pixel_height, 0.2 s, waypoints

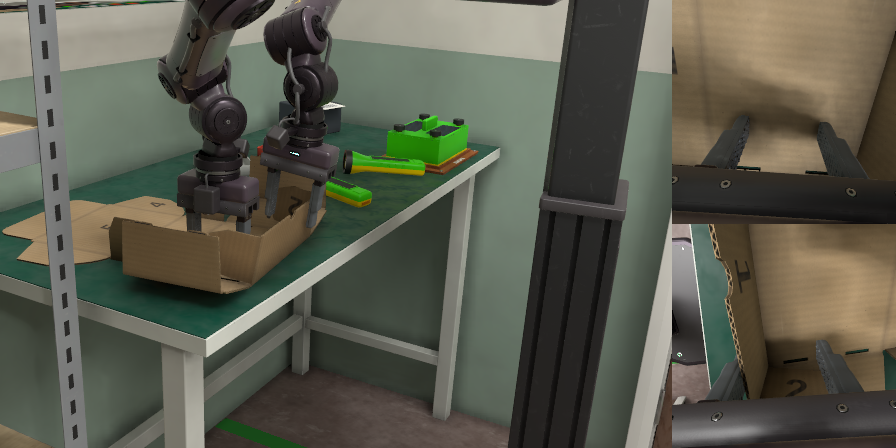R -54 407 1192, -12 99 5, -93 -13 33, 61. L -156 443 1094, 0 100 0, 94 0 -34, 66. Base. Camera 458, 1 33 94, 100 -4 0

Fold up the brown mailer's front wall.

R285228023495500487499 L218260004500500500501 B500500500
